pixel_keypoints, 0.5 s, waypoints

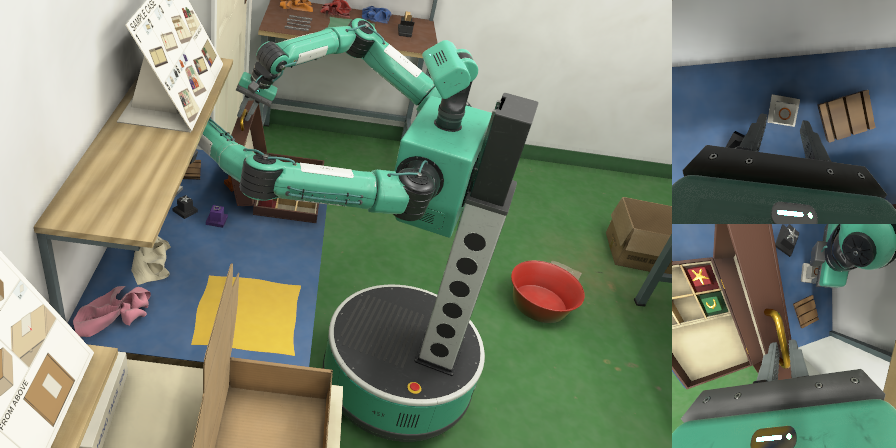R -280 -334 1983, -47 69 56, -88 -40 -24, 16. L -498 -156 1999, -39 67 64, 32 -55 77, 50. Base. Camera 2007, 13 -78 -61

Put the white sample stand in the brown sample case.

R424288500 L348392509342425509331440509 B500500500
